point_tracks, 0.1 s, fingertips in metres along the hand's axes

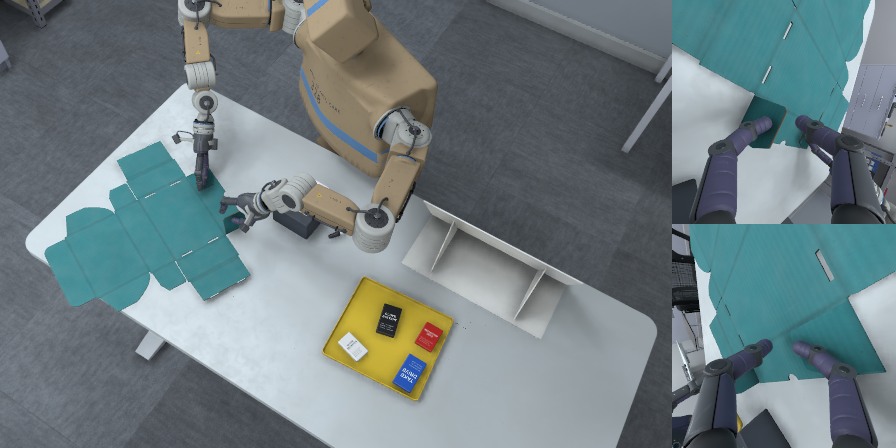R -387 -117 1888, -9 96 28, 2 -28 96, 23, tips 0 -21 147, 0 18 146. L -290 -24 1784, -67 19 71, -67 -57 -48, 27, tips 0 21 146, 0 -22 147. Base. Camera 1602, 5 -52 -85
0: (202.2, 141.3, 1.854)
1: (199.1, 184.1, 1.867)
2: (202.3, 180.9, 1.908)
3 thumb: (0.000, -0.021, 0.147)
4 index: (0.000, 0.018, 0.146)
10: (254.5, 204.7, 1.698)
11: (222.2, 209.2, 1.773)
12: (235.0, 219.0, 1.795)
13 thumb: (0.000, 0.021, 0.146)
14 index: (0.000, -0.022, 0.147)
base: (0.000, 0.000, 0.000)

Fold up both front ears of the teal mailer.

0: (202.7, 142.3, 1.859)
1: (198.8, 185.9, 1.862)
2: (203.7, 180.9, 1.924)
4 index: (0.000, 0.041, 0.150)
10: (249.9, 198.9, 1.709)
11: (218.5, 204.0, 1.784)
12: (230.2, 213.1, 1.805)
14 index: (0.000, -0.019, 0.146)
